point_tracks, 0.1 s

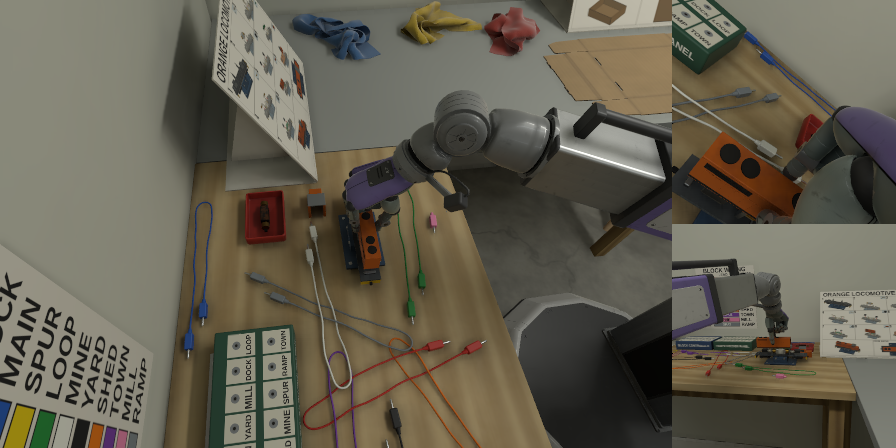R 50 3 645, 0 56 83, -100 7 -5, 4, tips 16 29 122, 16 63 122, 7 33 70, -8 29 64, -17 31 56. Base. Camera 625, 0 -56 -83
0: (370.6, 178.2, 0.546)
1: (371.8, 224.3, 0.646)
2: (357.7, 225.3, 0.645)
3: (0.016, 0.029, 0.122)
4: (0.016, 0.063, 0.122)
5: (0.007, 0.033, 0.070)
6: (-0.008, 0.029, 0.064)
7: (-0.017, 0.031, 0.056)
base: (0.000, 0.000, 0.000)

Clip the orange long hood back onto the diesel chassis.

0: (370.9, 178.8, 0.547)
1: (371.0, 224.8, 0.647)
2: (359.2, 225.7, 0.646)
3: (0.018, 0.052, 0.114)
4: (0.019, 0.043, 0.117)
6: (-0.008, 0.029, 0.062)
7: (-0.016, 0.030, 0.058)
